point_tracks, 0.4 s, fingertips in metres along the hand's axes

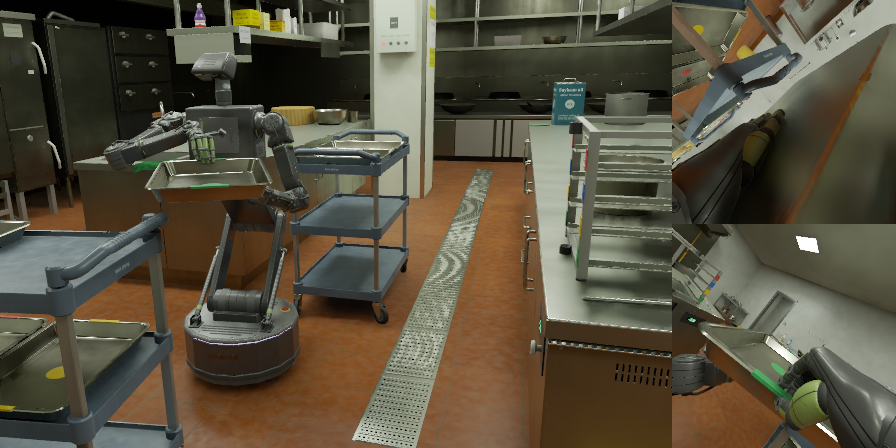R -435 -217 1970, 27 90 -35, 30 -43 -85, 0, tips 16 38 121, 21 51 125, 2 49 122, -11 46 121, -28 50 109. L -368 -189 1802, -30 -77 -56, 56 -62 55, 30, tips 55 -104 74, 26 -144 96, 5 -154 101, -17 -145 96, -40 -124 84. Base. Camera 1314, -2 -96 -26
0: (203.1, 131.6, 2.012)
1: (209.4, 162.1, 1.979)
2: (210.1, 159.1, 1.962)
3 thumb: (0.016, 0.038, 0.121)
4 index: (0.021, 0.051, 0.125)
5 middle: (0.002, 0.049, 0.122)
6 ring: (-0.011, 0.046, 0.121)
7 little: (-0.028, 0.050, 0.109)
10: (234.2, 193.8, 1.869)
11: (224.5, 159.2, 1.815)
12: (213.9, 168.0, 1.788)
13 thumb: (0.055, -0.104, 0.074)
14 index: (0.026, -0.144, 0.096)
15 middle: (0.005, -0.154, 0.101)
16 ring: (-0.017, -0.145, 0.096)
17 little: (-0.040, -0.124, 0.084)
base: (0.000, 0.000, 0.000)

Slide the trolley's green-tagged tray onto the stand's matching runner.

0: (202.6, 131.7, 2.011)
1: (209.0, 162.3, 1.978)
2: (209.7, 159.4, 1.961)
3 thumb: (0.014, 0.066, 0.108)
4 index: (0.018, 0.023, 0.107)
5 middle: (0.005, 0.040, 0.117)
6 ring: (-0.011, 0.041, 0.118)
10: (233.4, 193.2, 1.866)
11: (223.6, 158.6, 1.813)
12: (213.6, 166.6, 1.787)
13 thumb: (0.056, -0.103, 0.076)
14 index: (0.026, -0.141, 0.100)
15 middle: (0.005, -0.148, 0.108)
16 ring: (-0.018, -0.144, 0.099)
base: (0.079, 0.007, 0.143)
